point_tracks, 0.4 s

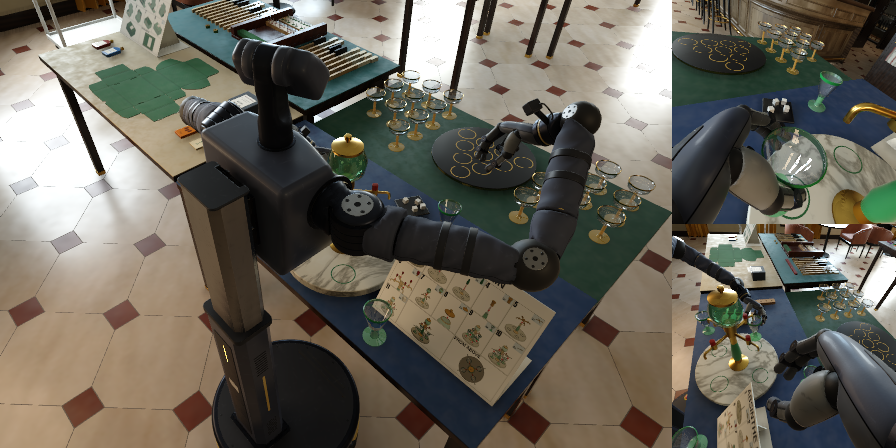R 344 -145 1119, -51 68 53, -18 -69 70, 28, tips 15 25 124, 24 69 126, 7 68 125, -10 40 66, -21 39 60. L 13 -150 1638, 36 93 -4, -88 33 -36, 55, tips 15 -10 124, 24 -82 126, 6 -78 125, -10 -42 56, -22 -42 51. Base. Camera 1193, 2 -72 -70
0: (522.5, 118.2, 1.055)
1: (489.5, 166.1, 1.102)
2: (481.1, 153.6, 1.136)
3: (0.015, 0.025, 0.124)
4: (0.024, 0.069, 0.126)
5: (0.007, 0.068, 0.125)
6: (-0.010, 0.040, 0.066)
7: (-0.021, 0.039, 0.060)
10: (325.9, 145.2, 1.643)
11: (329.1, 181.6, 1.625)
12: (348.5, 175.0, 1.651)
13: (0.015, -0.010, 0.124)
14: (0.024, -0.082, 0.126)
15: (0.006, -0.078, 0.125)
16: (-0.010, -0.042, 0.056)
17: (-0.022, -0.042, 0.051)
base: (0.000, 0.000, 0.000)

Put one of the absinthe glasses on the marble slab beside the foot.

0: (522.4, 118.2, 1.055)
1: (489.4, 166.1, 1.102)
2: (481.0, 153.5, 1.136)
3: (0.015, 0.026, 0.124)
6: (-0.010, 0.040, 0.065)
10: (331.1, 155.0, 1.628)
11: (336.3, 191.1, 1.612)
12: (352.0, 185.7, 1.633)
13: (0.016, -0.020, 0.124)
14: (0.023, -0.077, 0.125)
15: (0.006, -0.074, 0.124)
17: (-0.022, -0.042, 0.050)
